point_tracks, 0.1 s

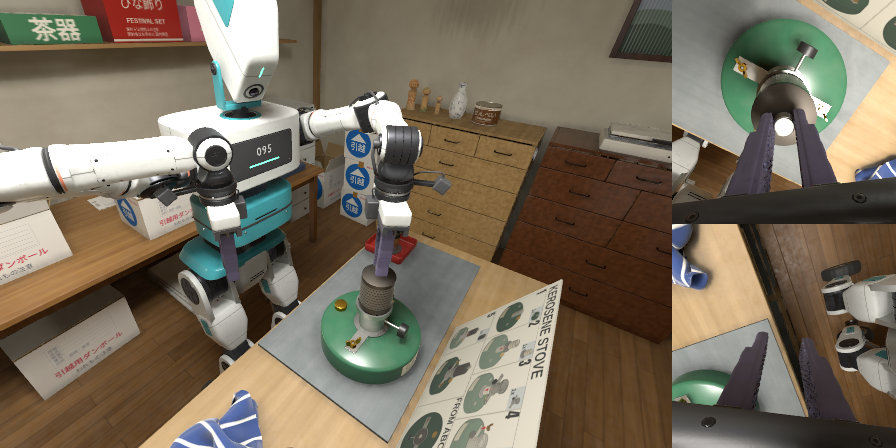R -221 93 667, -5 84 54, -44 -50 74, 34. L 93 87 665, -5 84 54, 4 54 -84, 21. Base. Camera 682, 5 -84 -54
0: (221.4, 219.0, 0.602)
1: (232.5, 275.5, 0.647)
2: (227.4, 259.9, 0.687)
10: (387.4, 215.5, 0.600)
11: (381.2, 270.9, 0.648)
12: (378.1, 258.2, 0.682)
base: (0.000, 0.000, 0.000)

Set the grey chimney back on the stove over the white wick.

0: (221.4, 219.0, 0.602)
1: (232.4, 275.5, 0.647)
2: (227.3, 259.9, 0.687)
10: (386.9, 219.1, 0.605)
11: (379.9, 270.6, 0.661)
12: (378.4, 264.2, 0.678)
